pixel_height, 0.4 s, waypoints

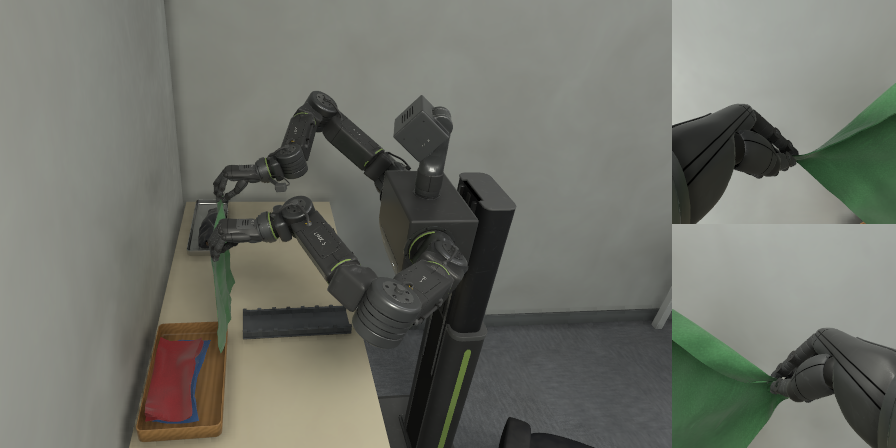R -243 635 1125, -54 84 -10, -83 -54 -12, 0, tips 12 34 105, 18 44 106, 2 44 106, -11 38 103, -23 40 92. L -210 636 893, -54 84 -3, 83 54 12, 0, tips 12 -38 104, 19 -42 105, 3 -36 104, -11 -38 102, -24 -40 91. Base. Camera 1069, 4 52 85, 100 -7 0

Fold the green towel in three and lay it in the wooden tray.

R221198435501500500500t505531484i498481492m502492496r500500500l500500500 L215252434501500500500t504476487i496517492m501502498l500500500 B500501500
